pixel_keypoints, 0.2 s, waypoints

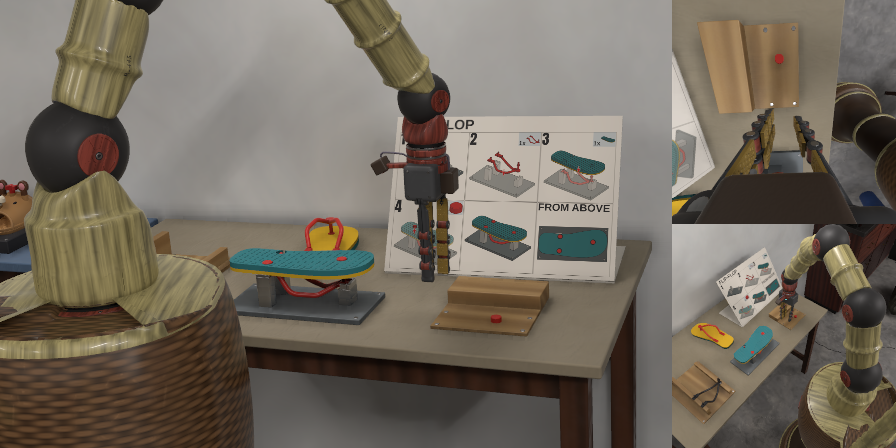R 156 67 1831, 7 95 30, -38 31 -87, 31. Camera 723, -8 -95 -30

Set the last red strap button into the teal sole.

R621469493629567493620583493
